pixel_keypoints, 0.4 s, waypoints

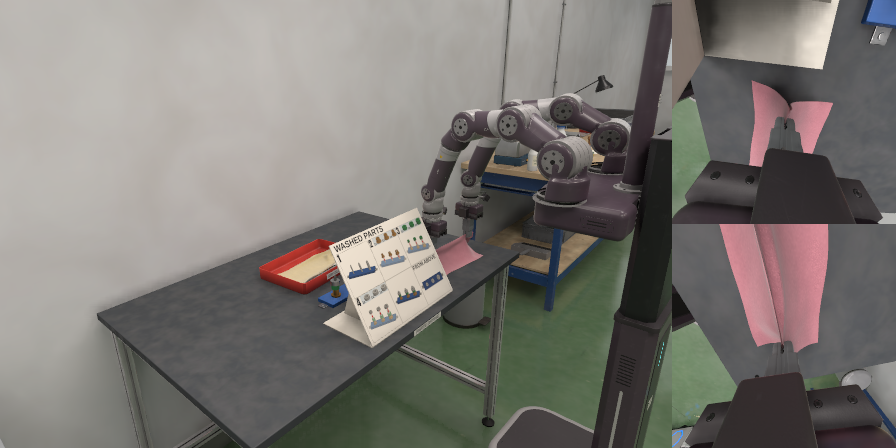R 511 38 1817, 3 94 34, -67 -23 70, 2. L 339 99 1670, 4 94 35, -67 -24 70, 2. Base. Camera 761, -4 -94 -34

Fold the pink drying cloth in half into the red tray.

R630452498633498496625495500 L593474497589520499596523495 B500500500
